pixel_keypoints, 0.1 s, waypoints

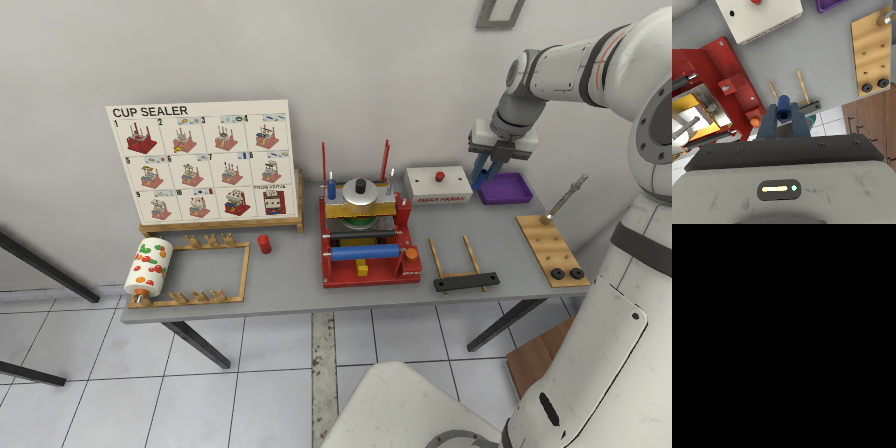R 320 -109 674, 1 57 82, 97 19 -14, 19. Base. Head 36 53. Camera 736, 0 -60 -80

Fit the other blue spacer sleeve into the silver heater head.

R647340470618409474631412476 B500500501 E498500
